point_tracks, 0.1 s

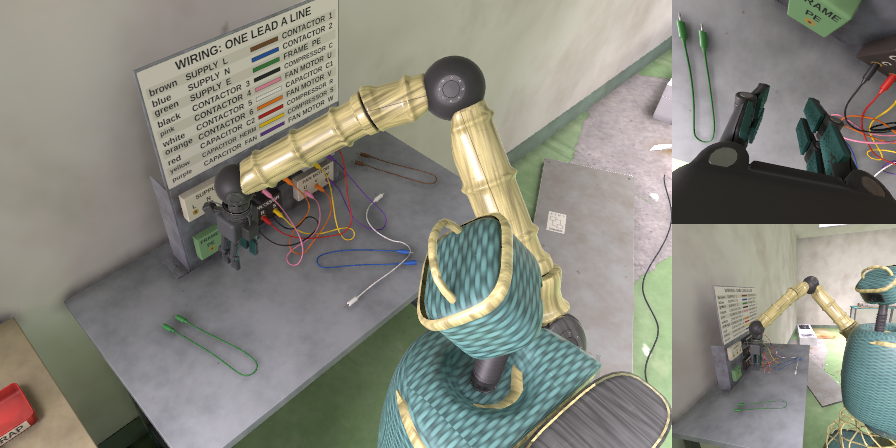R -228 67 1407, -8 65 76, 62 -56 54, 48. Base. Camera 1193, 0 -70 -72
0: (236.8, 218.3, 1.316)
1: (229.0, 259.6, 1.389)
2: (249.2, 242.9, 1.425)
base: (0.000, 0.000, 0.000)

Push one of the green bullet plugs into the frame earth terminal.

0: (215.0, 238.1, 1.307)
1: (209.6, 280.0, 1.377)
2: (229.2, 261.9, 1.415)
